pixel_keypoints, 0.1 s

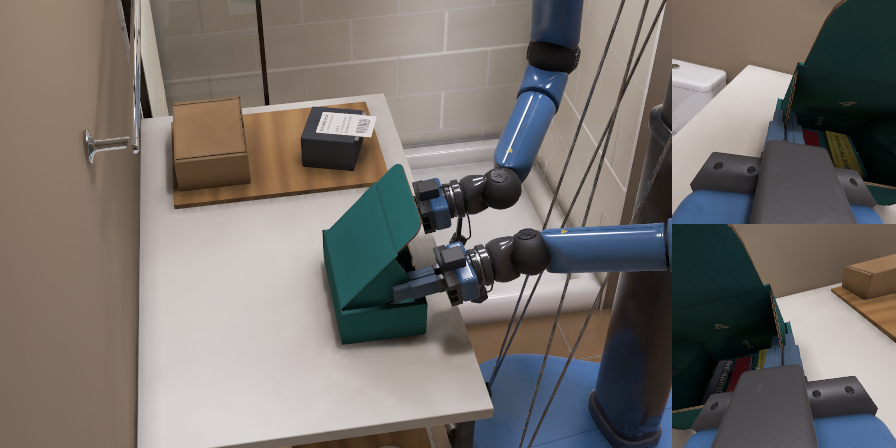R 77 -11 1732, -97 23 5, -11 -61 78, 6. L 105 107 1586, -96 27 0, -19 -65 74, 6. Base. Camera 2057, -3 -77 -64

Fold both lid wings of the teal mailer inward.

R607474505543498504541487501 L634576504562593501565607504 B500500500
